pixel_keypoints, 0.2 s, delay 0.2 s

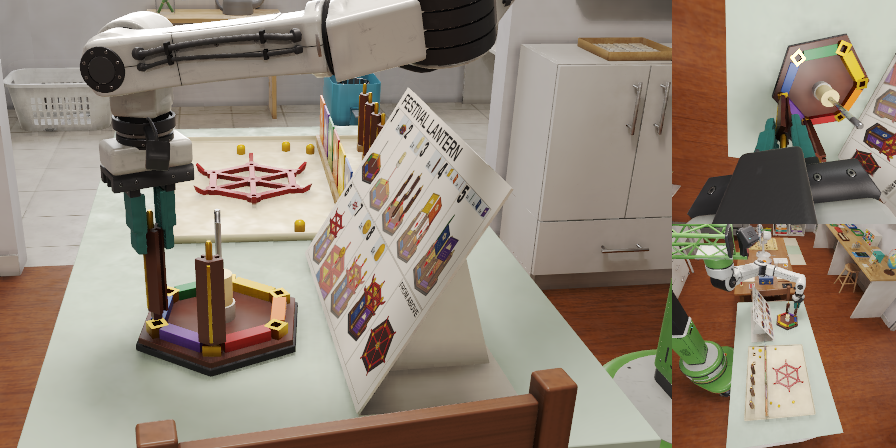R -218 17 988, -2 92 39, 85 -19 48, 22. Base. Camera 557, 2 -92 -39

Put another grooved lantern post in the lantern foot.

R310380506309526509325521499 B500500500
